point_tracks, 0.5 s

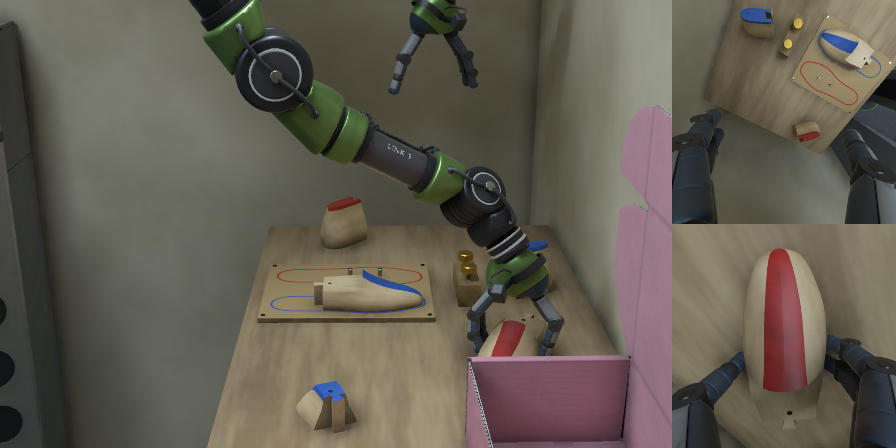R 265 181 1404, 2 94 34, -90 -13 41, 76, tips 0 -46 145, 12 49 146, -12 45 147. L 171 -249 1660, 1 94 34, -93 14 -35, 126, tips 0 75 145, 12 -74 147, -12 -74 147. Base. Camera 669, -2 -94 -34
0: (516.3, 270.1, 1.363)
1: (544.9, 350.4, 1.384)
2: (481.5, 338.9, 1.423)
3: (0.000, -0.046, 0.145)
4: (0.012, 0.049, 0.146)
5: (-0.012, 0.045, 0.147)
10: (434.0, 12.2, 1.619)
11: (394.7, 84.9, 1.635)
12: (468.6, 78.1, 1.686)
13: (0.000, 0.075, 0.145)
14: (0.012, -0.074, 0.147)
15: (-0.012, -0.074, 0.147)
base: (0.000, 0.000, 0.000)

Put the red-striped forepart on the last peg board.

0: (516.0, 230.3, 1.347)
1: (539.3, 312.1, 1.369)
2: (486.2, 301.8, 1.406)
3: (0.000, -0.018, 0.140)
4: (0.012, 0.024, 0.144)
5: (-0.012, 0.021, 0.144)
10: (434.0, 12.1, 1.619)
11: (394.6, 84.9, 1.635)
12: (468.6, 78.0, 1.686)
